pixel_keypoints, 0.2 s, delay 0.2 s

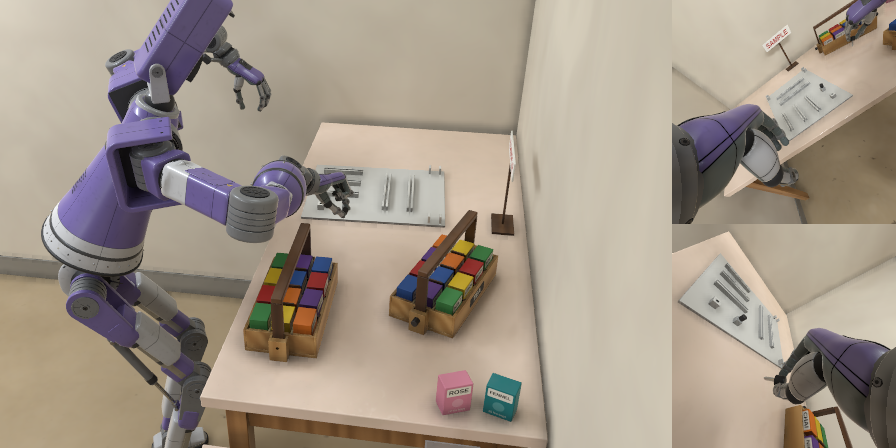R 21 -37 1834, 50 74 44, 47 -67 58, 4, tips 15 33 124, 16 59 126, 7 45 64, -10 42 58. L -251 -351 2157, 0 85 52, -99 -9 15, 38, tips 16 -20 125, 21 -73 126, 4 -73 126, -13 -74 122. Base. Camera 1064, 0 -85 -53

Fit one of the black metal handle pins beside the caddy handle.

R490440436507501446511495443t501508498i501493498m500500500r500499501 L412264500405321500426323500t500501500i500501499m500500500r500500500 B500500500
